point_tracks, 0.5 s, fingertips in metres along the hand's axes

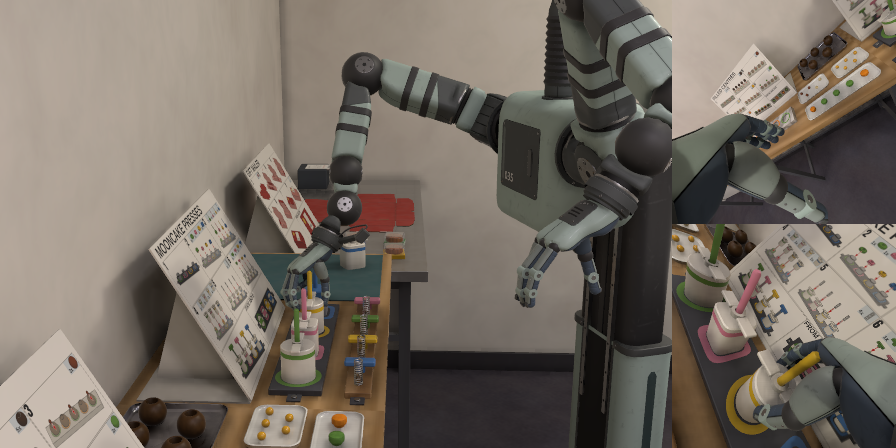R -51 153 1586, 10 99 5, -93 11 -36, 45, tips 12 10 105, 21 68 105, 5 67 105, -8 36 47. L 276 83 1012, 2 96 27, 97 -8 23, 81, tips 13 10 103, 18 -89 104, 3 -89 105, -11 -90 102. Base. Camera 625, -2 -96 -26
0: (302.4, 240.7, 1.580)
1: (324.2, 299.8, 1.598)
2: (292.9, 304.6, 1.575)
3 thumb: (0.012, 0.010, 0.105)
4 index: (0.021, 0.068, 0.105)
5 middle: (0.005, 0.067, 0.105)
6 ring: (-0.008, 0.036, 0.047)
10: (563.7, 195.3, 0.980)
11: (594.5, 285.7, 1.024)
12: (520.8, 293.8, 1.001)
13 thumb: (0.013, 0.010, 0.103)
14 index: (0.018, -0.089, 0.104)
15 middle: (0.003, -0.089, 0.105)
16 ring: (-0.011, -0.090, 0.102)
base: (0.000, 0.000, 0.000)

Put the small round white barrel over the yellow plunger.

0: (302.6, 242.7, 1.581)
1: (325.6, 301.5, 1.600)
2: (291.8, 306.7, 1.575)
3 thumb: (0.012, 0.007, 0.105)
4 index: (0.021, 0.070, 0.106)
5 middle: (0.006, 0.070, 0.106)
10: (563.8, 195.3, 0.981)
11: (594.7, 285.7, 1.024)
12: (521.0, 293.9, 1.000)
